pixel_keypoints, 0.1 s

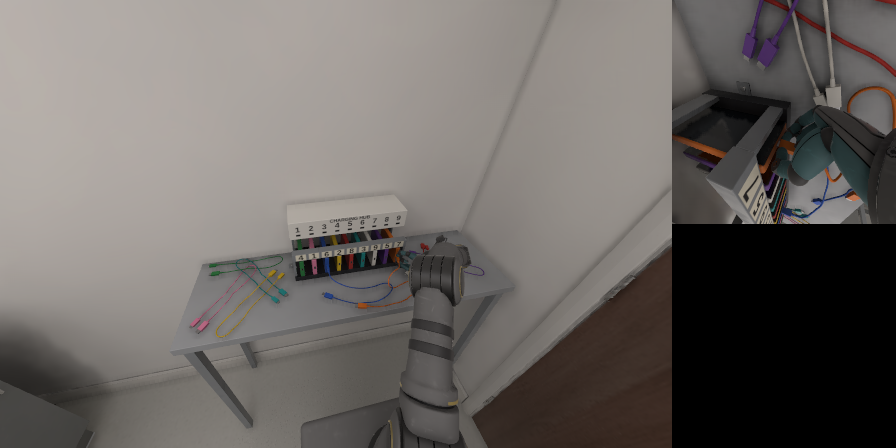R 220 120 835, -83 -32 45, -1 82 57, 1, tips 13 29 89, 15 49 92, 5 38 53. Base. Camera 1504, 0 -81 -59

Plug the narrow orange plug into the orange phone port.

R589564505557543509557547501t506522485i506478482m500500500 B500500500
